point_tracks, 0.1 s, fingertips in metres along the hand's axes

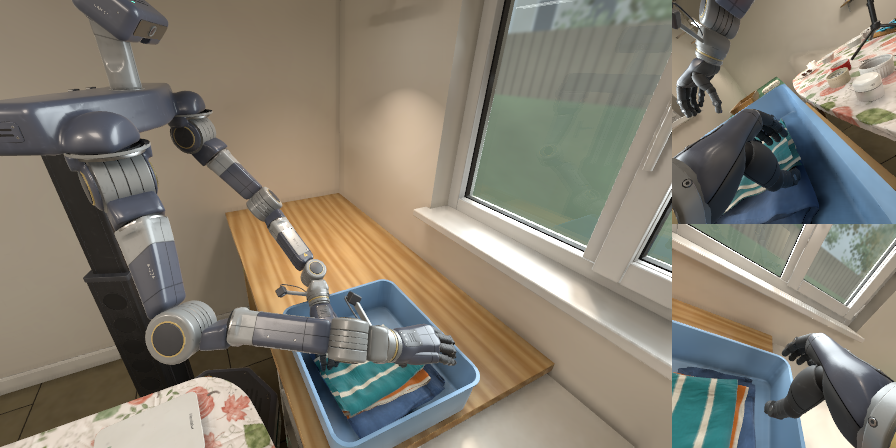R 189 283 674, 33 68 66, 91 -41 -3, 77, tips 15 1 124, 21 92 125, 4 93 125, -13 92 121, -28 94 107. L -38 354 812, 3 100 1, -32 0 95, 54, tips 15 -12 124, 21 -82 125, 4 -81 125, -12 -82 122, -28 -84 109. Base. Camera 1542, 0 -89 -46
0: (413.0, 328.2, 0.595)
1: (401.4, 362.1, 0.676)
2: (442.4, 344.7, 0.673)
3 thumb: (0.015, 0.001, 0.124)
4 index: (0.021, 0.092, 0.125)
5 middle: (0.004, 0.093, 0.125)
6 ring: (-0.013, 0.092, 0.121)
7 little: (-0.028, 0.094, 0.107)
10: (319.0, 312.5, 0.811)
11: (316.8, 352.7, 0.847)
12: (324.7, 364.3, 0.777)
13 thumb: (0.015, -0.012, 0.124)
14 index: (0.021, -0.082, 0.125)
15 middle: (0.004, -0.081, 0.125)
16 ring: (-0.012, -0.082, 0.122)
17 little: (-0.028, -0.084, 0.109)
base: (0.000, 0.000, 0.000)

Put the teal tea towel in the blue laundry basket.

0: (412.9, 328.1, 0.595)
1: (401.4, 362.0, 0.676)
2: (442.2, 344.6, 0.673)
10: (318.7, 312.0, 0.810)
11: (316.5, 352.2, 0.847)
12: (324.4, 363.8, 0.776)
14 index: (0.021, -0.081, 0.125)
16 ring: (-0.012, -0.081, 0.121)
